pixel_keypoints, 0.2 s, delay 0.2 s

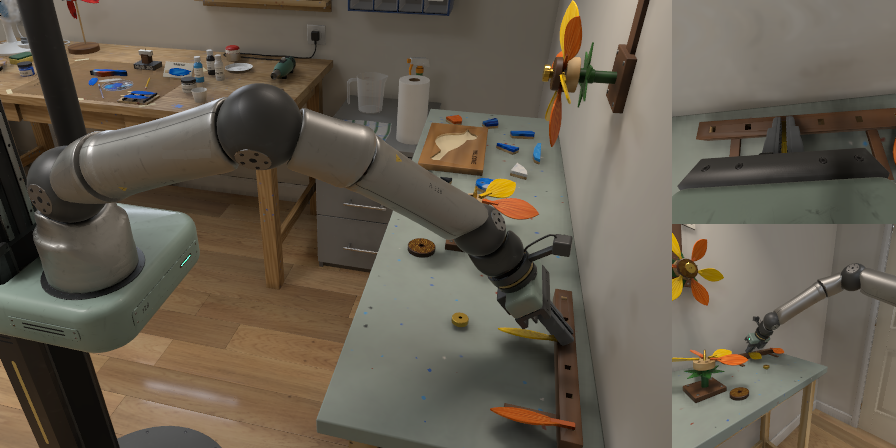R 354 170 886, 65 72 23, -28 51 -81, 7. Camera 658, -1 -85 -53

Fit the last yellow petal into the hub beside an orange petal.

R682540483727616481727629486
